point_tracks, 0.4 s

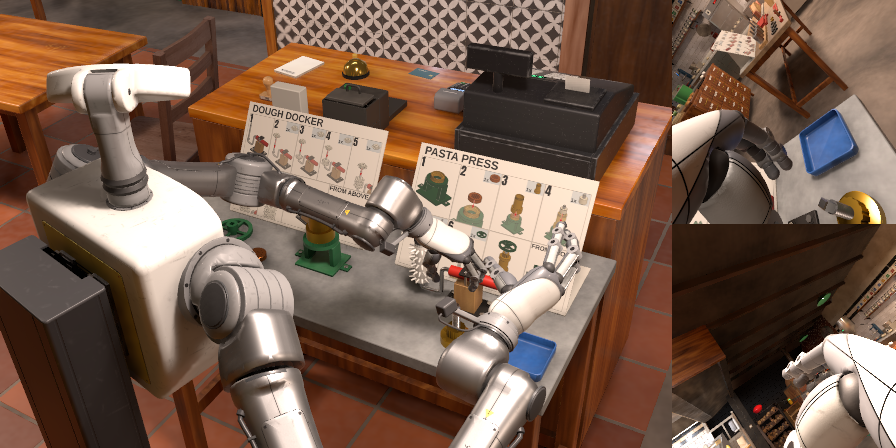R 289 35 1211, 9 -58 81, 87 -35 -35, 104, tips 9 -10 133, 25 112 135, 7 113 135, -11 113 131. L 239 114 1603, 17 68 72, -95 -9 31, 58, tips 13 -14 134, 26 -88 136, 7 -88 135, -11 -44 71. Base. Camera 1174, -6 -82 -56
0: (532.4, 297.3, 1.114)
1: (486.1, 259.3, 1.233)
2: (563.1, 231.9, 1.189)
3: (0.009, -0.010, 0.133)
4: (0.025, 0.112, 0.135)
5: (0.007, 0.113, 0.135)
6: (-0.011, 0.113, 0.131)
10: (449.0, 240.1, 1.517)
11: (433.9, 277.1, 1.615)
12: (472.3, 281.3, 1.591)
13: (0.013, -0.014, 0.134)
14: (0.026, -0.088, 0.136)
15: (0.007, -0.088, 0.135)
16: (-0.011, -0.044, 0.071)
base: (0.000, 0.000, 0.000)

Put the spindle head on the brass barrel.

0: (531.5, 296.8, 1.114)
1: (485.3, 258.9, 1.233)
2: (562.2, 231.3, 1.190)
10: (452.1, 242.6, 1.515)
11: (436.2, 279.5, 1.613)
12: (474.8, 284.3, 1.589)
13: (0.013, -0.013, 0.134)
15: (0.007, -0.089, 0.135)
16: (-0.011, -0.043, 0.070)
